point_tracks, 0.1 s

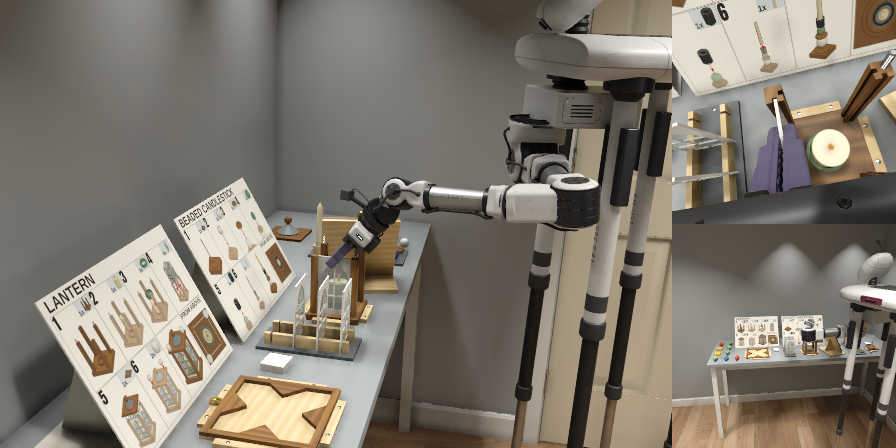R -8 84 1584, -66 67 34, 22 -27 94, 2. Base. Camera 672, 3 -96 -28
0: (367.4, 224.8, 1.543)
1: (330.6, 261.7, 1.574)
2: (332.7, 258.6, 1.595)
base: (0.000, 0.000, 0.000)

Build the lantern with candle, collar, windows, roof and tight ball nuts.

0: (367.3, 224.9, 1.543)
1: (329.9, 262.7, 1.568)
2: (333.4, 257.7, 1.601)
